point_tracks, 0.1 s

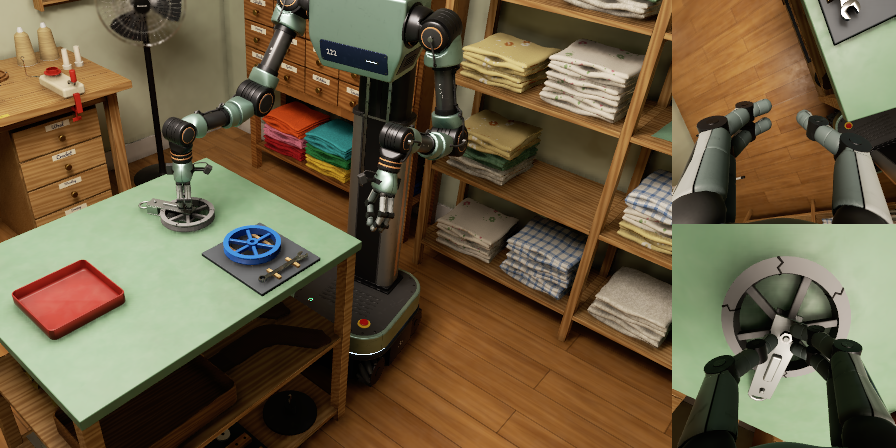R -446 -62 1911, -5 83 56, 11 56 -82, 13, tips 0 -16 145, 12 14 147, -12 14 146. L 102 -1 1710, -23 94 25, -39 -33 86, 27, tips 0 23 145, 12 -22 147, -12 -22 147. Base. Camera 1087, 4 -83 -56
0: (181.9, 166.8, 1.844)
1: (185.9, 199.2, 1.924)
2: (185.0, 205.1, 1.897)
3: (0.000, -0.016, 0.145)
4: (0.012, 0.014, 0.147)
5: (-0.012, 0.014, 0.146)
10: (384.5, 179.4, 1.680)
11: (369.3, 219.6, 1.731)
12: (377.1, 225.4, 1.690)
13: (0.000, 0.023, 0.145)
14: (0.012, -0.022, 0.147)
15: (-0.012, -0.022, 0.147)
base: (0.000, 0.000, 0.000)

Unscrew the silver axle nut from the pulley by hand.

0: (182.0, 166.9, 1.843)
1: (188.9, 199.5, 1.923)
2: (182.5, 204.7, 1.898)
10: (384.5, 179.5, 1.680)
11: (369.2, 219.6, 1.731)
12: (377.1, 225.4, 1.690)
14: (0.012, -0.022, 0.146)
15: (-0.012, -0.022, 0.146)
